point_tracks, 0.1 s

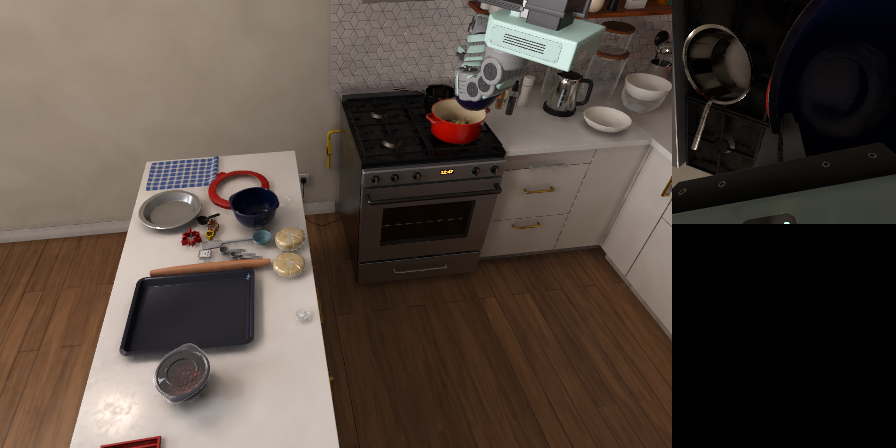R 628 -744 2397, -13 64 76, 59 66 -46, 3. Base. Camera 1337, 0 -75 -66
0: (467.4, 54.1, 2.306)
1: (457.8, 74.5, 2.403)
2: (461.0, 76.9, 2.392)
base: (0.000, 0.000, 0.000)

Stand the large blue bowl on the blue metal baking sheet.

0: (464.8, 58.7, 2.324)
1: (458.9, 81.2, 2.409)
2: (461.9, 82.6, 2.397)
